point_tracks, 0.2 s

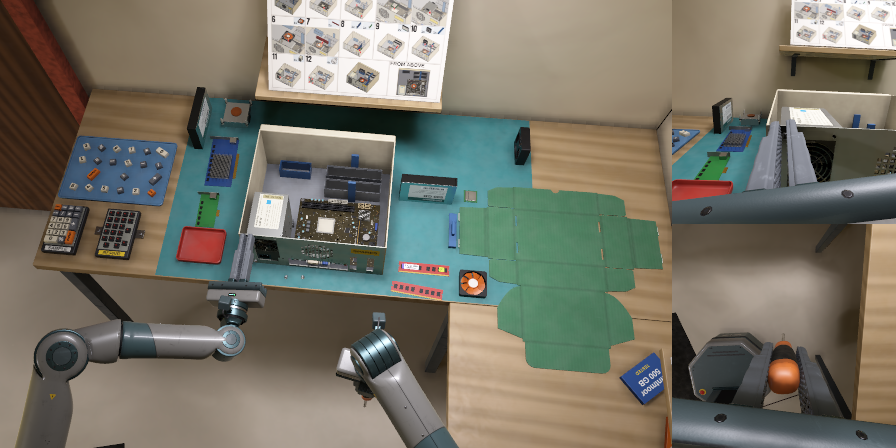R 68 342 1324, 0 45 89, 96 26 -13, 29. L -215 39 1537, 11 -88 46, 97 0 -23, 8. Base. Camera 2401, -1 -45 -89
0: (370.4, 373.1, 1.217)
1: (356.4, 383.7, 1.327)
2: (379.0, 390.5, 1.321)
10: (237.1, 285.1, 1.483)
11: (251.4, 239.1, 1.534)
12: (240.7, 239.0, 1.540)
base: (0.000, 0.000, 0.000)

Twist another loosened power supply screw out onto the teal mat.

0: (370.2, 373.3, 1.216)
1: (358.2, 384.5, 1.326)
2: (376.8, 390.1, 1.321)
10: (235.2, 286.7, 1.483)
11: (246.2, 239.4, 1.530)
12: (241.6, 241.6, 1.544)
base: (0.000, 0.000, 0.001)
